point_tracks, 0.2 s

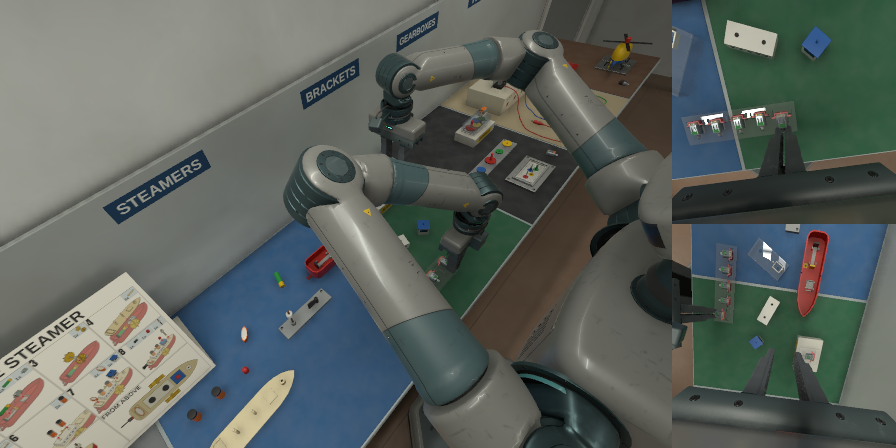R 153 -132 868, 11 65 76, -71 -49 52, 36. L 299 107 852, 8 64 77, 70 -58 41, 5. Base. Camera 786, -11 -64 -76
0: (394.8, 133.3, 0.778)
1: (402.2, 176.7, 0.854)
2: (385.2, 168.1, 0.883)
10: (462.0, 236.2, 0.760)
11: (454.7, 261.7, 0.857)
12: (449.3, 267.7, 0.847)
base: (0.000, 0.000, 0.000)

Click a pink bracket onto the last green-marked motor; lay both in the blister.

10: (459.8, 236.2, 0.764)
11: (453.6, 262.5, 0.859)
12: (449.1, 267.6, 0.851)
